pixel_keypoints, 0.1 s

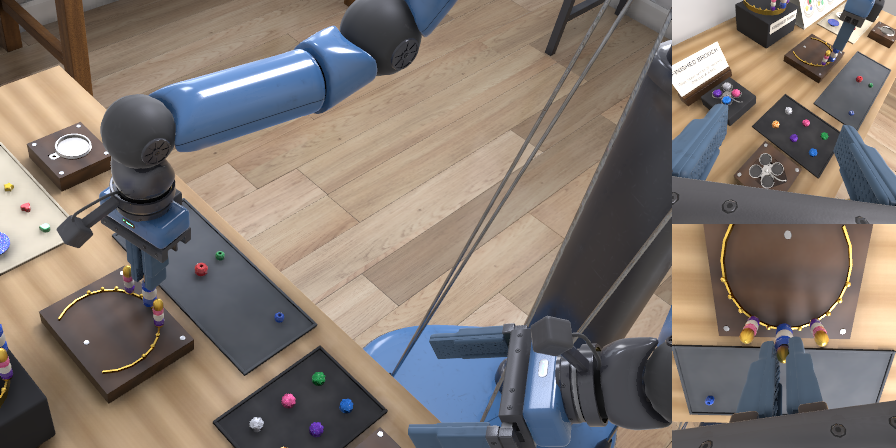R -228 59 982, -12 69 72, -82 -48 32, 11. L 94 156 757, -88 12 46, 27 -68 69, 94. Base. Camera 861, 12 -69 -72

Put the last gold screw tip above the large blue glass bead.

R309468501326587497301556505 L726739500 B500500500
